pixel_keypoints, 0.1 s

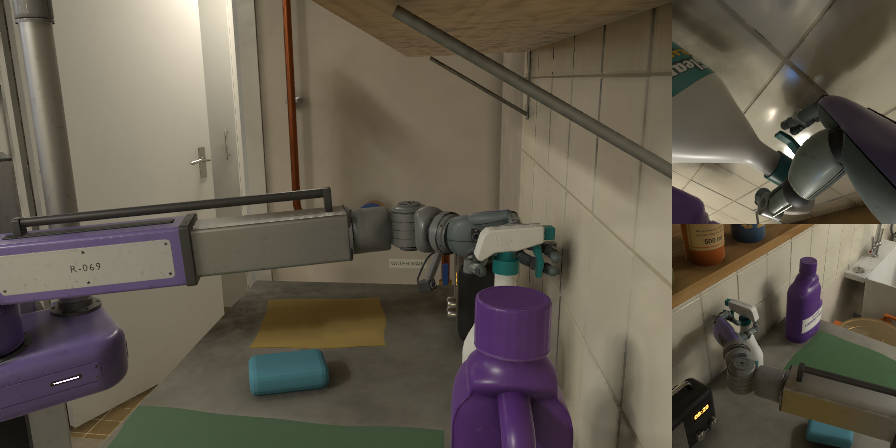R 234 55 763, 1 23 -97, 100 -8 -1, 80, tips 15 0 121, 23 94 122, 6 97 123, -8 31 76, -17 31 67. Camera 452, -4 -97 -23

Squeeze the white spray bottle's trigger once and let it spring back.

R646520523630561524714549529t500492501i500509498m500508501r500500501l500501502
